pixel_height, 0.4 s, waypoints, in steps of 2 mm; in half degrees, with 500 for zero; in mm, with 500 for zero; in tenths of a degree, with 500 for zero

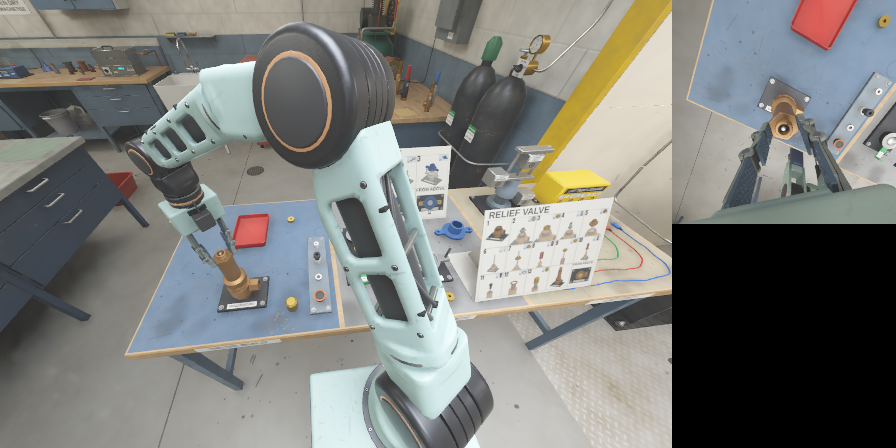R -299 470 352, 0 100 0, 66 0 75, 44. Base. Camera 1575, 0 72 70, 100 0 0

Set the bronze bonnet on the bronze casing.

R221255548500502500488 B500500500
